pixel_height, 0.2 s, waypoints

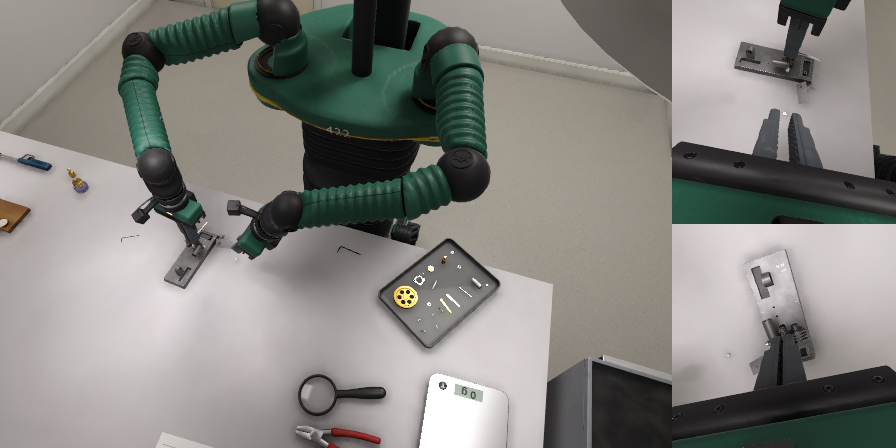R -361 914 579, 0 100 -1, -89 0 46, 2. L -224 859 525, -52 82 23, 41 0 91, 14. Base. Camera 985, 0 83 56, 100 0 0

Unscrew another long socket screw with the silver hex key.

R188236071501418500498 L239243126500499500500 B500501500
